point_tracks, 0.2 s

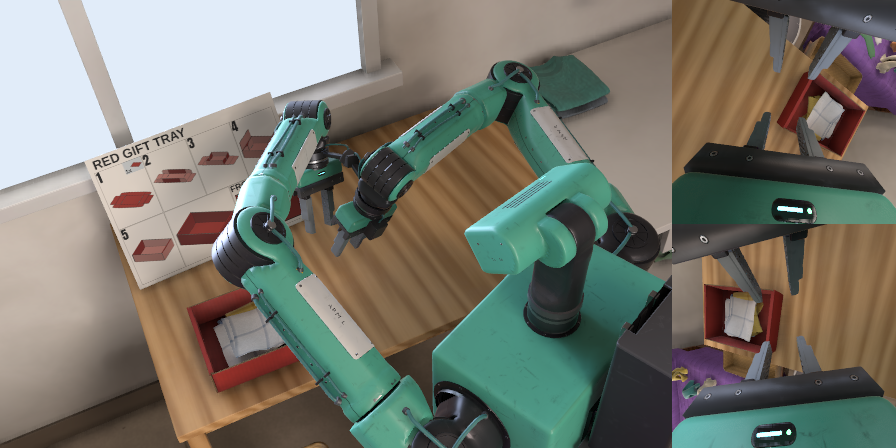R 19 41 1468, -32 60 73, 75 -31 59, 38. L -33 -1 1515, 11 92 37, -73 33 -60, 39. Base. Camera 2040, -9 -68 -72
0: (367.7, 205.8, 1.381)
1: (333.9, 249.8, 1.451)
2: (356.3, 239.9, 1.485)
10: (310.8, 164.4, 1.470)
11: (306.8, 227.5, 1.498)
12: (329.2, 217.7, 1.533)
base: (0.000, 0.000, 0.000)

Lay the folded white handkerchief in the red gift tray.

done
